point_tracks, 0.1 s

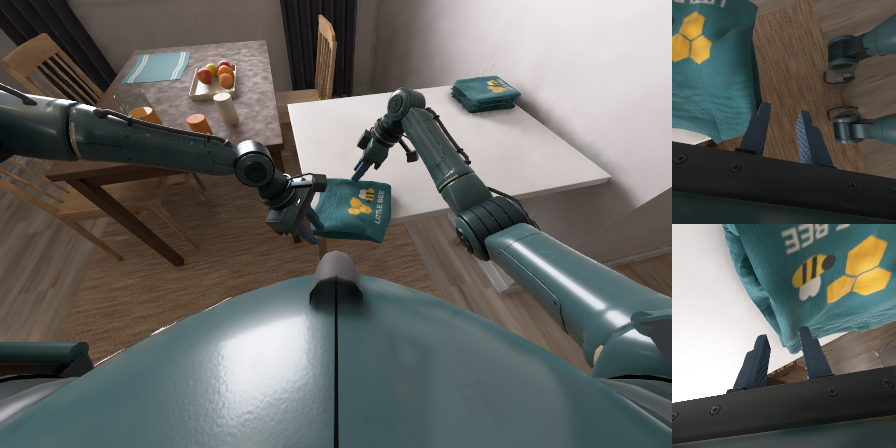R 60 -144 647, -42 51 75, -22 74 -63, 33. L -47 19 529, 43 57 70, -30 82 -49, 30. Base. Head 0 54. Camera 1285, 0 -58 -81
0: (381.2, 137.9, 0.557)
1: (358.0, 166.0, 0.664)
2: (354.9, 177.4, 0.630)
10: (283.7, 197.4, 0.445)
11: (310.7, 240.9, 0.517)
12: (318.2, 222.6, 0.541)
base: (0.000, 0.000, 0.000)
head: (0.001, 0.948)

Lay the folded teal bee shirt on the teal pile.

0: (381.4, 138.6, 0.555)
1: (358.3, 166.6, 0.662)
2: (355.4, 178.3, 0.629)
10: (275.0, 195.9, 0.445)
11: (306.6, 239.2, 0.514)
12: (312.9, 218.7, 0.542)
